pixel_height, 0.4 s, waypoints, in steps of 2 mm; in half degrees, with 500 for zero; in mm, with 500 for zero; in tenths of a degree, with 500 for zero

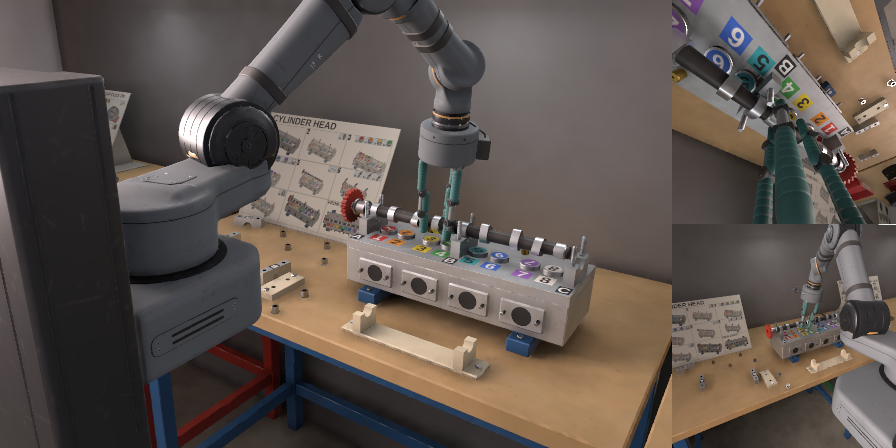R 192 385 1046, -2 99 15, -62 11 -78, 40. Base. Camera 1359, 0 34 94, 100 0 0

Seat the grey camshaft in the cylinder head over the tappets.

R438224488500500501482 B500500500
